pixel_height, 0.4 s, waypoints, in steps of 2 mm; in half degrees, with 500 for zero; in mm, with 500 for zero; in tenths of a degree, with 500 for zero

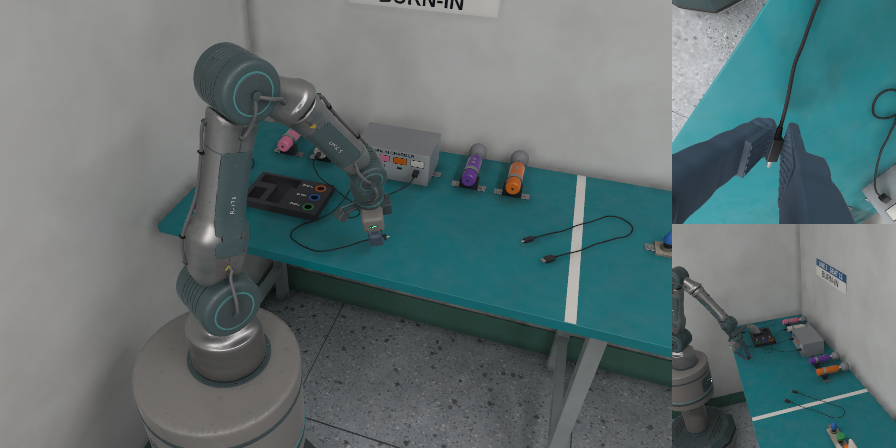R 87 884 1104, 14 94 30, -7 -30 95, 10. Base. Camera 1724, -1 61 79, 100 1 0

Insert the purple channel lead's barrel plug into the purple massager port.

R373218432494446471490 B500500500
